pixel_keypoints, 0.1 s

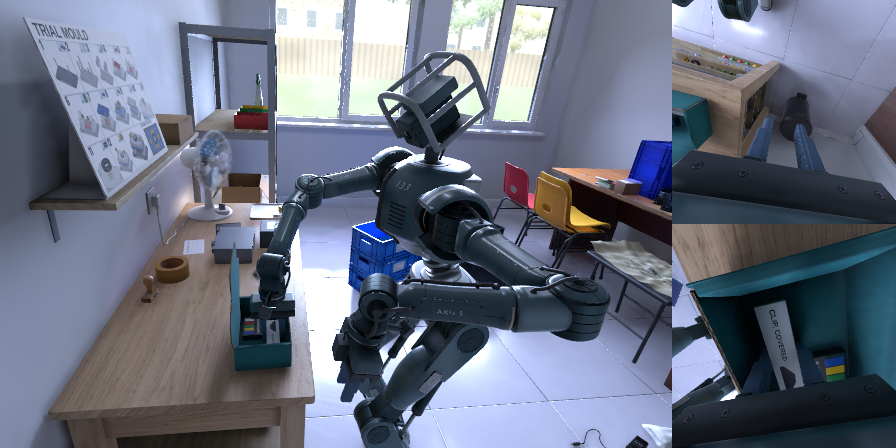R -167 296 1026, -5 92 38, -98 2 -18, 33. L 17 300 715, -25 87 43, 15 47 -87, 30. Base. Camera 703, 6 -92 -38

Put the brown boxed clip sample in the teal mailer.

R436608501446664500428666501 L526668500 B500500500
